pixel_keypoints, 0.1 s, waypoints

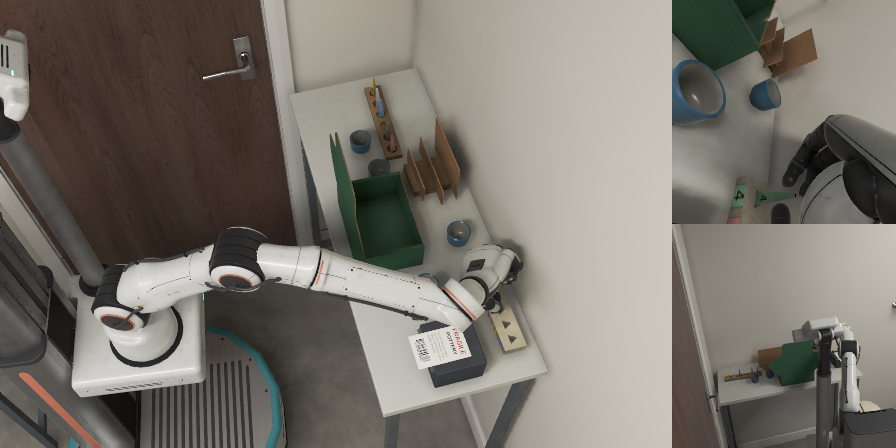R 364 143 1667, 56 41 72, 9 -89 44, 10, tips 24 44 155, 25 89 157, 9 62 104, -14 56 91, -30 55 83. Base. Camera 1541, -4 -55 -84

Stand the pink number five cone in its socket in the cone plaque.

R639550484662593484661569486t500500500i501499500m500500500r500501502l500500502 B500500500
